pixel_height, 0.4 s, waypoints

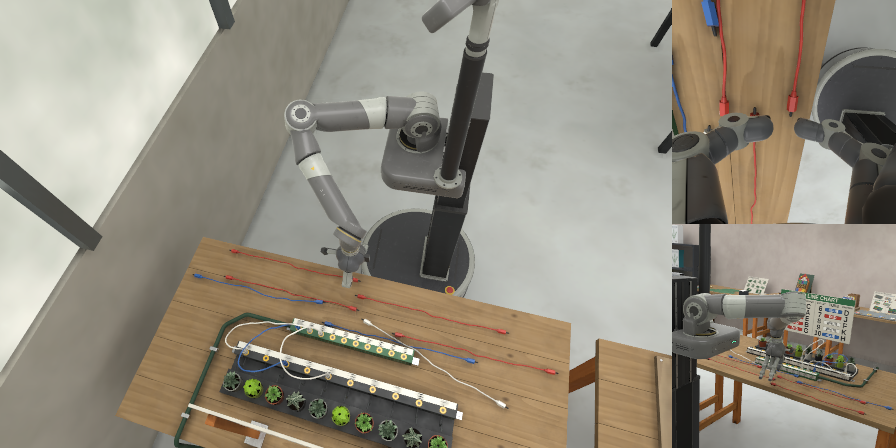R -81 1462 636, -5 100 -6, 23 7 97, 20, tips 0 -23 158, 30 125 157, 0 21 160, -30 119 162. Base. Camera 1547, -8 86 50, 100 9 0

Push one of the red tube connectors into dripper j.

R352274050507506494499t500499500i500500500m500500500r500506495 B500500500
